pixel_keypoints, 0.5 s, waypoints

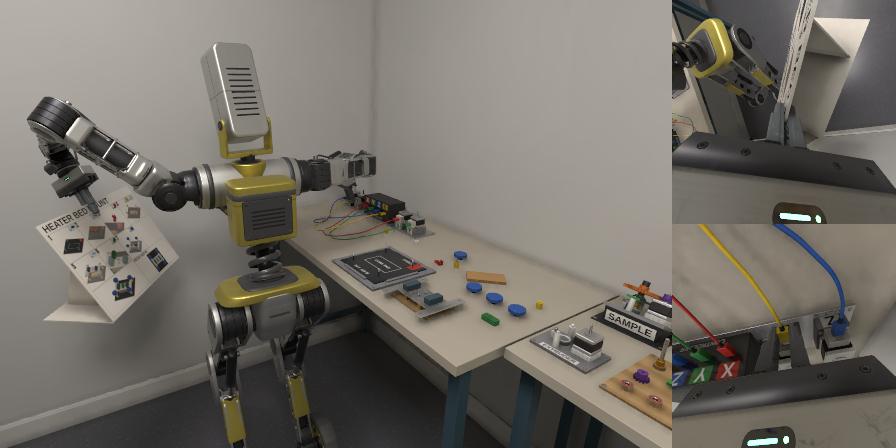R 72 -114 1916, 33 81 48, -49 -28 82, 15. L -709 -39 1206, 48 87 9, -87 46 20, 3. Base. Camera 573, 0 -95 -32

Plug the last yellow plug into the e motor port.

R508428502517462505516460499 L236425500256479499260476501 B500500500
